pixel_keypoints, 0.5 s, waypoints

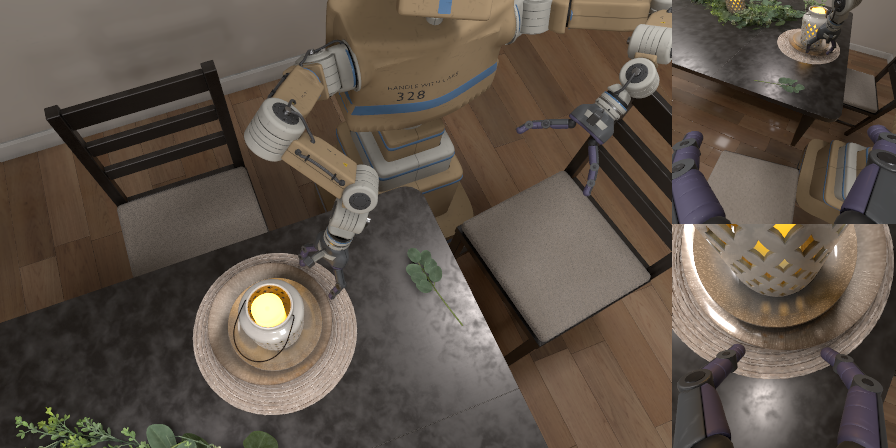R -43 125 1313, -30 61 74, -65 -69 31, 89, tips 0 -54 146, 0 52 147. L 463 -130 1215, -62 69 37, -67 -71 20, 126, tips 0 97 130, 0 -96 132. Camera 1294, 0 -41 -91

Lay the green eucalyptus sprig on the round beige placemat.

R502522486502594486470540488t500498500i500504500 L755347500688376500736442501t500500500i500500500
